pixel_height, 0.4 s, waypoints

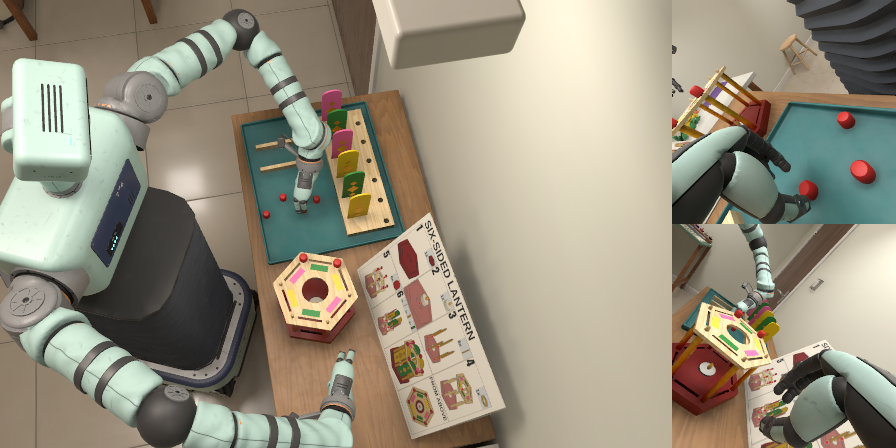R 30 1239 205, 5 95 32, 29 -32 90, 25, tips 13 21 104, 18 58 105, 3 59 105. L -65 1388 649, 0 100 0, 14 0 99, 18, tips 13 -18 105, 13 -61 105, 5 -36 62. Base. Camera 1439, 1 92 39, 100 -2 0

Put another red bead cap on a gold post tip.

R340368200500500500501t500500500i500500500m500500500 L302207024500500500491t500494500i500505500m500500499 B500500500
